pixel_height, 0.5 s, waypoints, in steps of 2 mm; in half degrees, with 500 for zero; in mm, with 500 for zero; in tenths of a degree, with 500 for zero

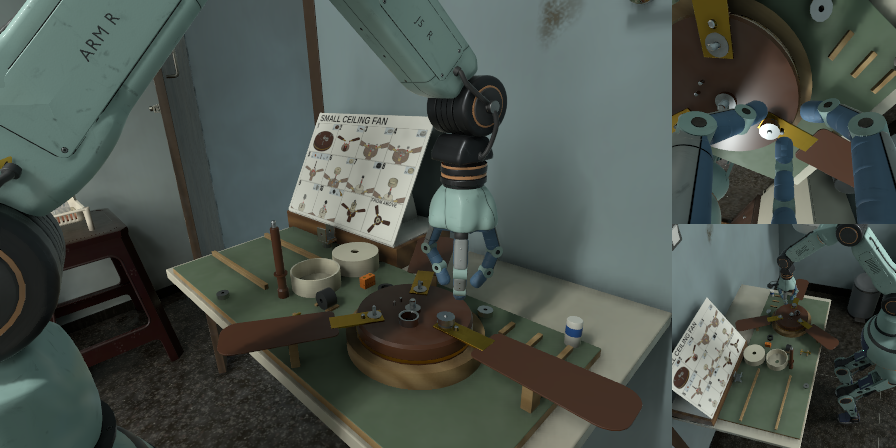R 159 309 548, -1 100 0, 68 0 -73, 35, tips 0 -25 147, 22 13 146, -22 13 146. Base. Camera 1198, -3 35 94, 100 8 0

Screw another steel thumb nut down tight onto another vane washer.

R473273441501404500501t500500500i500500500m500500500 B500500500
